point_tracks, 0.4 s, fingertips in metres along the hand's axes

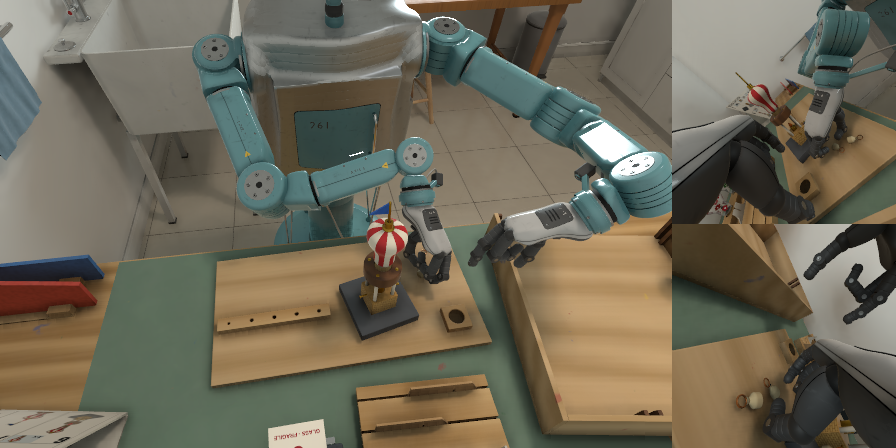R 161 96 766, -20 81 55, 45 57 -68, 14, tips 17 26 106, 17 68 108, 6 43 74. L 265 60 650, -25 66 71, 96 5 29, 50, tips 15 -2 125, 15 -91 126, 6 -44 74. Base. Camera 668, -1 -65 -76
0: (439.9, 222.3, 0.701)
1: (413.1, 267.0, 0.778)
2: (423.6, 278.7, 0.754)
3 thumb: (0.017, 0.026, 0.106)
4 index: (0.017, 0.068, 0.108)
5 middle: (0.006, 0.043, 0.074)
10: (542.4, 209.5, 0.565)
11: (514.6, 260.1, 0.660)
12: (478.9, 259.2, 0.640)
13 thumb: (0.015, -0.002, 0.125)
14 index: (0.015, -0.091, 0.126)
15 middle: (0.006, -0.044, 0.074)
base: (0.000, 0.000, 0.000)

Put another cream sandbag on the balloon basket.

0: (438.5, 226.9, 0.710)
1: (412.1, 270.7, 0.787)
2: (422.4, 282.3, 0.764)
5 middle: (0.007, 0.043, 0.074)
10: (542.5, 209.3, 0.565)
11: (514.6, 259.9, 0.660)
12: (479.0, 259.1, 0.640)
13 thumb: (0.015, -0.003, 0.125)
15 middle: (0.006, -0.043, 0.073)
